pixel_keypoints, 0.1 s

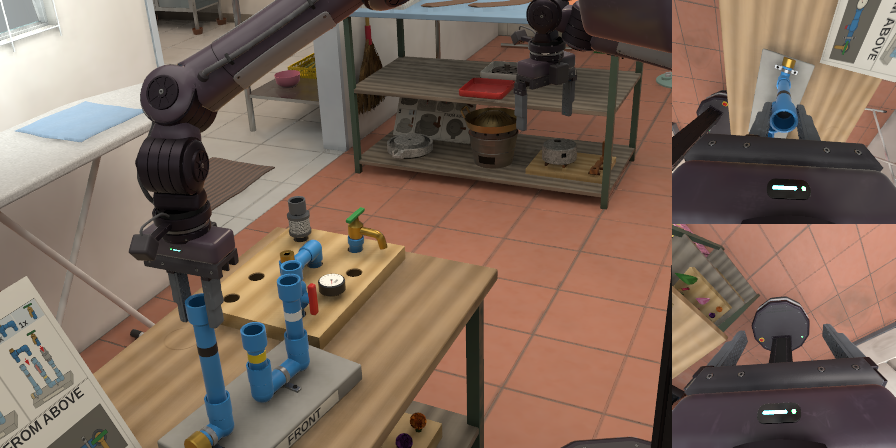R 416 -214 1613, 9 89 45, 86 -30 42, 110. L -173 115 1038, 8 89 45, -90 -13 41, 34. Base. Camera 1588, -8 -89 -45

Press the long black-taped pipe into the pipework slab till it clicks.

R707251499680351499729327499 L348510498350629496377638499 B500500500
